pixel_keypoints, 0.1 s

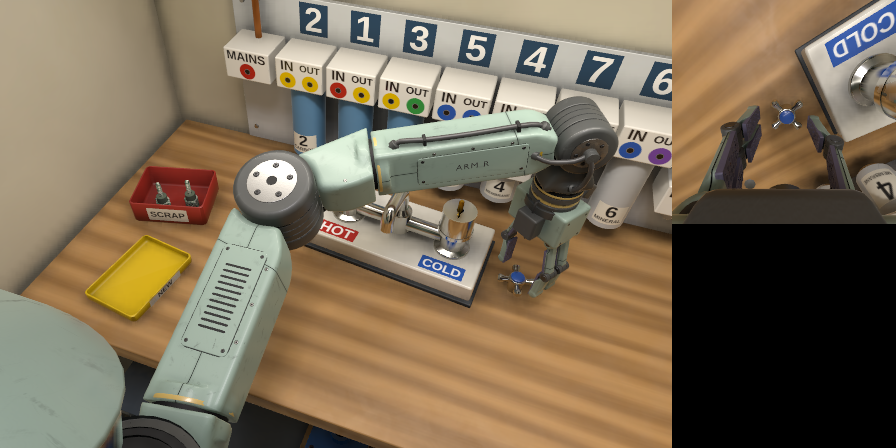R 285 64 817, -1 69 72, -56 -60 57, 60. Camera 689, 1 -69 -72

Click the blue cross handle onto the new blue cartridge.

R708483507705593506666541506
